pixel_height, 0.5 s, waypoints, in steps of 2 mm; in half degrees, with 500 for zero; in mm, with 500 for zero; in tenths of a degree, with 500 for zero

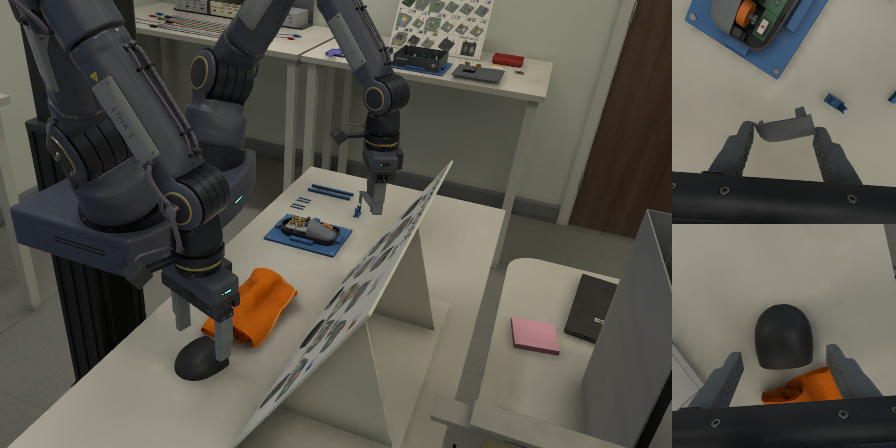R -149 565 651, 1 100 0, -76 0 65, 80. L 119 545 1069, 1 100 1, -13 -1 99, 57. Base. Camera 1413, 4 49 87, 100 -7 0

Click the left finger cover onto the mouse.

R202334424 L333207432500430500498 B500500500
